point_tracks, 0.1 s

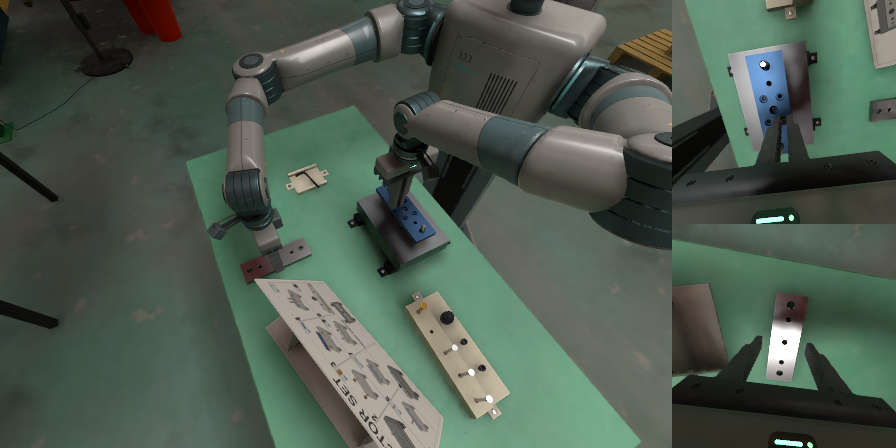R -164 77 772, 1 54 84, -46 -75 48, 78. L 151 -57 756, 2 53 85, -89 39 -23, 10. Base. Camera 741, -1 -54 -84
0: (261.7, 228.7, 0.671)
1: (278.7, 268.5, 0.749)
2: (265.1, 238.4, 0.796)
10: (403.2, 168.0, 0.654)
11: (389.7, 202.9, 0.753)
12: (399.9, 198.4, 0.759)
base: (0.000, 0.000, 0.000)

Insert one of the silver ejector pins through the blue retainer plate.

0: (261.7, 228.7, 0.671)
1: (278.7, 268.5, 0.749)
2: (265.1, 238.3, 0.796)
10: (403.6, 168.0, 0.654)
11: (386.9, 204.0, 0.751)
12: (402.5, 197.2, 0.761)
